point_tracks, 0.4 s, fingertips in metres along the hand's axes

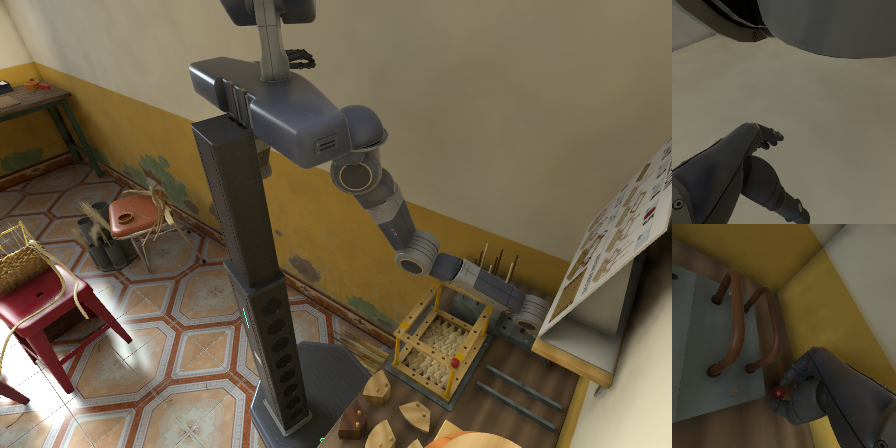R 591 370 1047, 7 88 47, 98 -15 12, 7, tips 15 31 125, 16 62 126, 6 44 74, -10 40 66, -22 39 60. L -110 -468 1223, 76 1 66, -59 43 68, 96, tips 15 12 123, 21 -106 124, 4 -106 125, -13 -107 122, -28 -104 102. Base. Camera 980, -5 -79 -62
0: (561.2, 326.1, 0.990)
1: (547.7, 360.2, 1.046)
2: (556.7, 358.2, 1.049)
3 thumb: (0.015, 0.031, 0.125)
4 index: (0.016, 0.062, 0.126)
5 middle: (0.006, 0.044, 0.074)
6 ring: (-0.010, 0.040, 0.066)
7 little: (-0.022, 0.039, 0.060)
10: (267.5, 65.1, 1.144)
11: (290.9, 87.9, 1.262)
12: (310.4, 62.5, 1.184)
13 thumb: (0.015, 0.012, 0.123)
14 index: (0.021, -0.106, 0.124)
15 middle: (0.004, -0.106, 0.125)
16 ring: (-0.013, -0.107, 0.122)
17 little: (-0.028, -0.104, 0.102)
base: (0.000, 0.000, 0.000)

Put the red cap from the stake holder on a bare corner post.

0: (561.7, 323.8, 0.985)
1: (549.1, 357.9, 1.041)
2: (555.9, 356.6, 1.044)
3 thumb: (0.016, 0.043, 0.121)
4 index: (0.017, 0.051, 0.122)
5 middle: (0.006, 0.044, 0.070)
6 ring: (-0.010, 0.040, 0.061)
7 little: (-0.020, 0.040, 0.055)
